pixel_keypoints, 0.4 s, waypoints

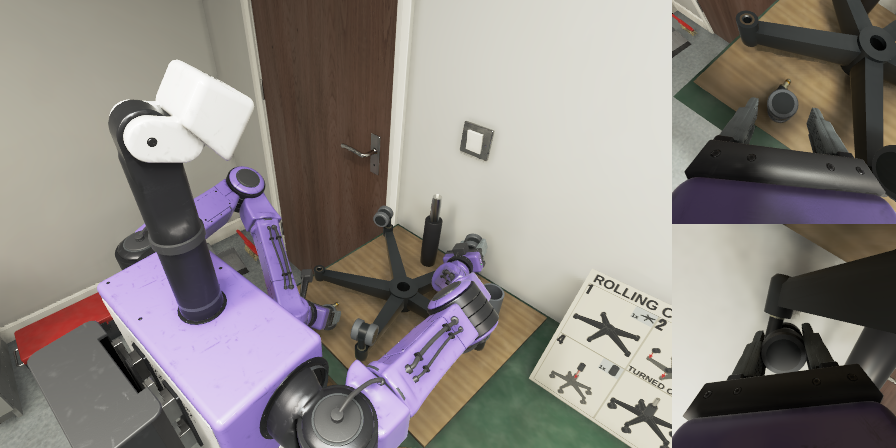R 394 62 1160, 52 -38 76, -79 12 60, 49. L -34 226 1038, 31 17 94, 91 22 -34, 70. Base. Camera 904, -3 -79 -62

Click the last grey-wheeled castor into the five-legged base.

R622559500645529502625531497 L468633502502638501470623501 B500500500
